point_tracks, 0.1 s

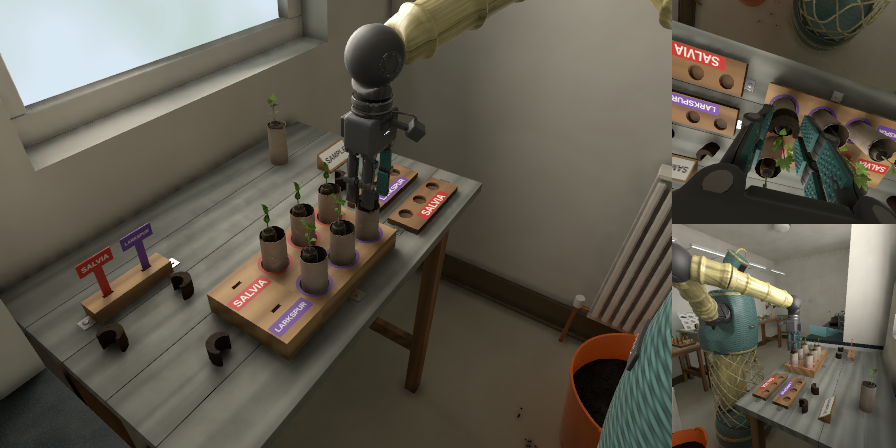R 56 -61 812, 0 78 63, -58 51 -64, 37. Camera 1451, 0 -78 -62
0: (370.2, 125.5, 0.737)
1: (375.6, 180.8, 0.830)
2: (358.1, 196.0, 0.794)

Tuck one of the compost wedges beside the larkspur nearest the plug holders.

0: (370.1, 128.4, 0.740)
1: (375.3, 183.3, 0.833)
2: (358.3, 198.2, 0.798)
